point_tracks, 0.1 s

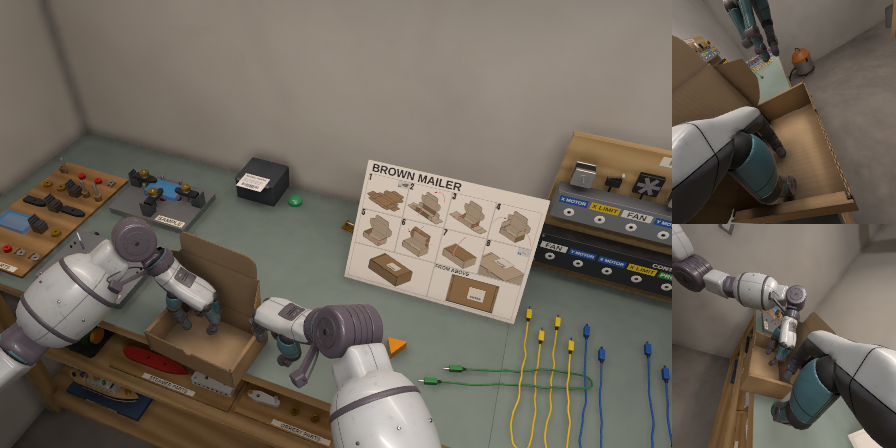R -123 235 1019, -21 61 77, -70 -64 31, 24, tips 21 27 153, 22 89 155, 8 54 93. L -308 228 1196, -3 75 66, -98 -16 13, 20, tips 22 -30 153, 23 -86 154, 9 -54 91. Base. Camera 1009, 3 -74 -68
0: (278.8, 316.0, 0.927)
1: (278.7, 353.8, 1.012)
2: (263.4, 337.4, 1.026)
3: (0.021, 0.027, 0.153)
4: (0.022, 0.089, 0.155)
5: (0.008, 0.054, 0.093)
10: (189.8, 289.2, 1.117)
11: (189.4, 323.0, 1.199)
12: (206.0, 326.3, 1.194)
13: (0.022, -0.030, 0.153)
14: (0.023, -0.086, 0.154)
15: (0.009, -0.054, 0.091)
base: (0.000, 0.000, 0.000)

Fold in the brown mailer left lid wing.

0: (279.3, 315.4, 0.930)
1: (279.1, 353.3, 1.015)
2: (263.8, 336.9, 1.029)
3: (0.021, 0.028, 0.153)
10: (189.9, 286.6, 1.112)
11: (188.5, 320.3, 1.195)
12: (206.4, 324.1, 1.189)
13: (0.022, -0.028, 0.153)
14: (0.022, -0.087, 0.155)
